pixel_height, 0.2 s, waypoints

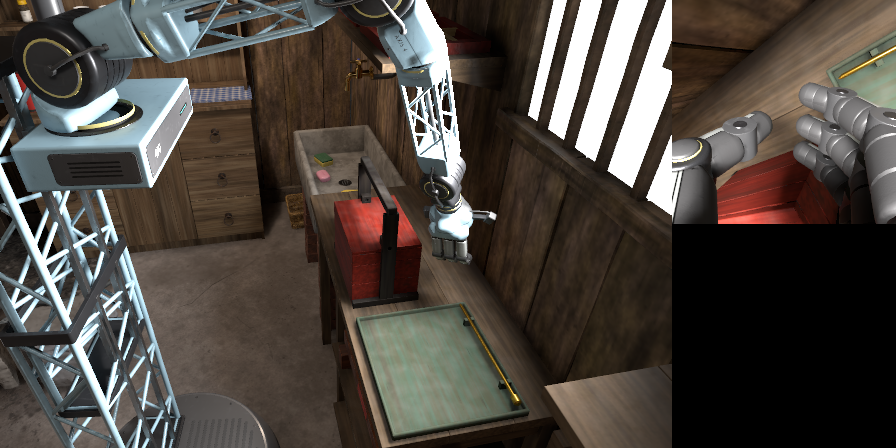R 308 739 991, 30 91 30, -37 40 -84, 21, tips 0 -23 175, 30 21 178, 0 21 178, -30 21 178. Base. Camera 937, -1 56 83, 100 1 0

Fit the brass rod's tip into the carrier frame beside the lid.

R463259184500519504501t500499500i500500500m500500500r500500500 B500500500
